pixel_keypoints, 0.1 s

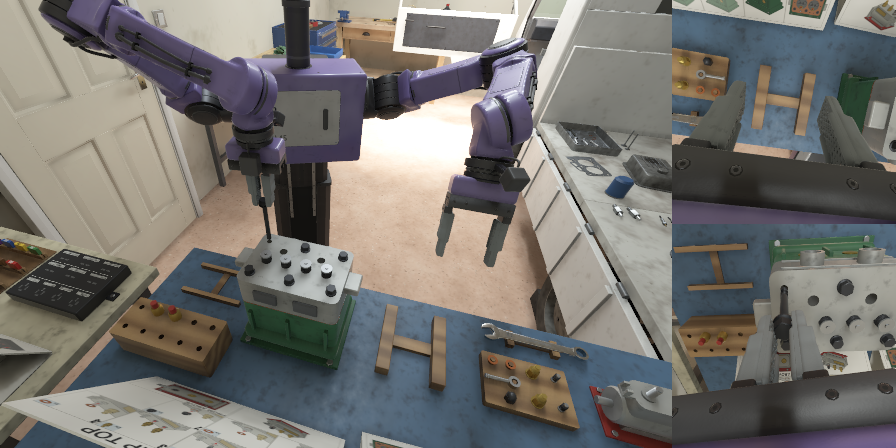R -146 -53 621, -3 76 65, 99 11 -7, 16. L 214 48 513, -15 96 24, -96 -20 19, 68. Base. Camera 701, 3 -76 -65

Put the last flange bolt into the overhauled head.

R421393525423470521433472522 L646435500 B500500500
